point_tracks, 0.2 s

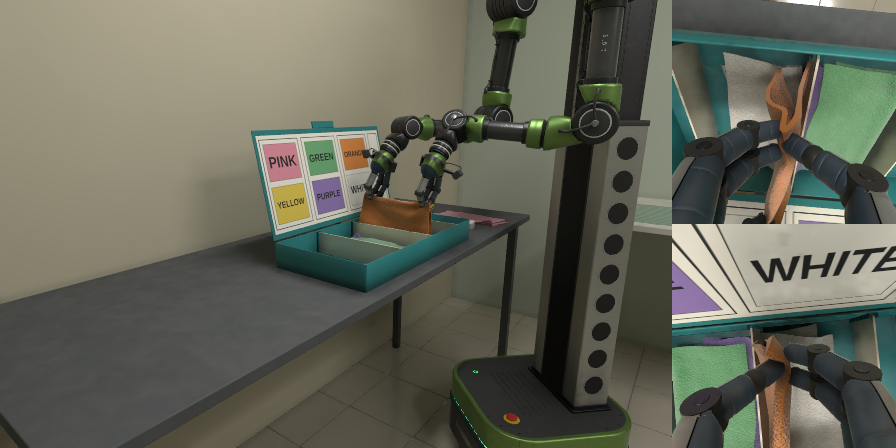R 116 -90 1447, -25 86 44, 63 -20 75, 0, tips 0 -8 142, 12 8 145, -12 9 145. L 254 -61 1323, -19 90 40, -63 20 -75, 0, tips 0 8 142, 12 -9 144, -12 -8 144. Base. Camera 399, 0 -97 -23
0: (382.6, 160.1, 1.394)
1: (369.6, 195.2, 1.439)
2: (373.1, 194.3, 1.454)
3: (0.000, -0.008, 0.142)
4: (0.012, 0.008, 0.145)
5: (-0.012, 0.009, 0.145)
10: (433.4, 163.1, 1.275)
11: (420.5, 202.8, 1.315)
12: (423.9, 201.6, 1.330)
13: (0.000, 0.008, 0.142)
14: (0.012, -0.009, 0.144)
15: (-0.012, -0.008, 0.144)
base: (0.000, 0.000, 0.000)

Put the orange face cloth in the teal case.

0: (382.6, 166.1, 1.400)
1: (369.6, 201.0, 1.445)
2: (373.1, 200.0, 1.460)
3: (0.000, 0.013, 0.129)
4: (0.012, -0.009, 0.136)
5: (-0.012, -0.009, 0.136)
10: (434.5, 169.6, 1.284)
11: (421.5, 208.8, 1.324)
12: (424.8, 207.6, 1.339)
13: (0.000, -0.014, 0.129)
14: (0.012, 0.007, 0.137)
15: (-0.012, 0.009, 0.136)
